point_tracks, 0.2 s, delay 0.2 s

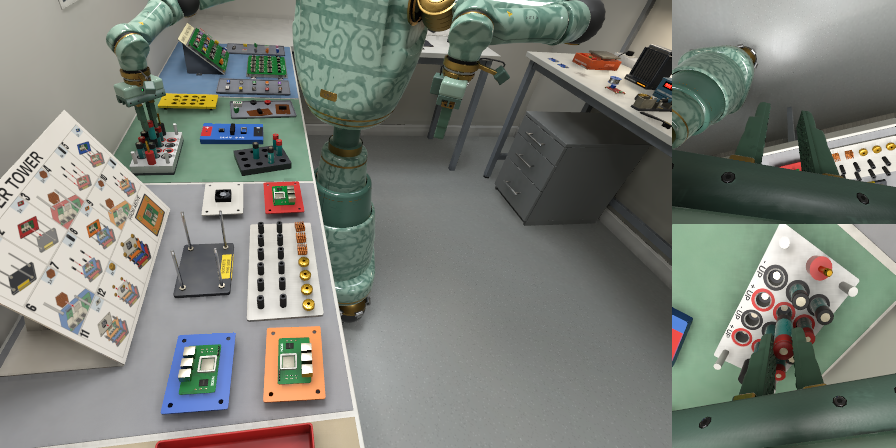R -521 -279 1037, -8 75 66, -58 50 -64, 17. L 236 -212 832, -9 75 66, -36 59 -72, 28. Base. Camera 1488, 9 -75 -65
0: (137.0, 80.4, 0.958)
1: (154.5, 121.2, 1.048)
2: (142.6, 125.6, 1.025)
10: (456.6, 74.4, 0.753)
11: (438.5, 132.9, 0.815)
12: (441.8, 124.2, 0.849)
base: (0.000, 0.000, 0.000)

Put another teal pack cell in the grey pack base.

0: (142.0, 98.4, 0.990)
1: (157.1, 137.1, 1.078)
2: (148.2, 140.6, 1.059)
10: (456.5, 74.3, 0.753)
11: (438.5, 132.9, 0.815)
12: (441.7, 124.2, 0.849)
